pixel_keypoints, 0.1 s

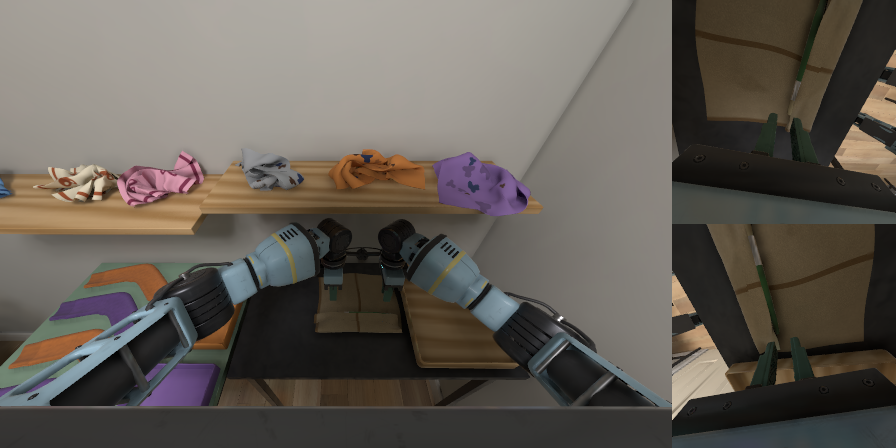R 149 207 665, -1 85 52, 3 -52 85, 20. L -8 205 668, -1 85 53, 0 53 -85, 20. Base. Head 0 42. Camera 680, 0 -74 -67

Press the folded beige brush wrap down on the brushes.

R555559489551620473547586521 L496557490496618473496585521 B500500500
